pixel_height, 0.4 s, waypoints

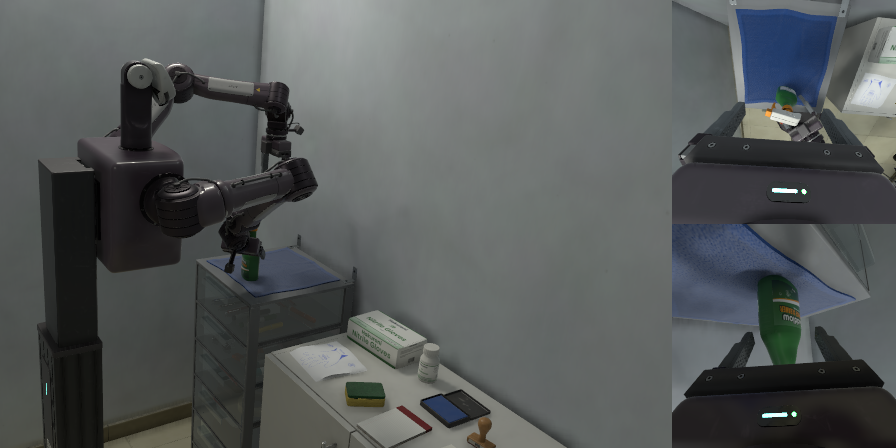R -211 741 1898, 12 58 81, -99 0 15, 88. L -151 504 1983, 0 100 0, 58 0 -81, 110. Camera 916, 3 31 95, 100 -9 0

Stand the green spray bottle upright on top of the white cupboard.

R250256154500500500500 L273175412
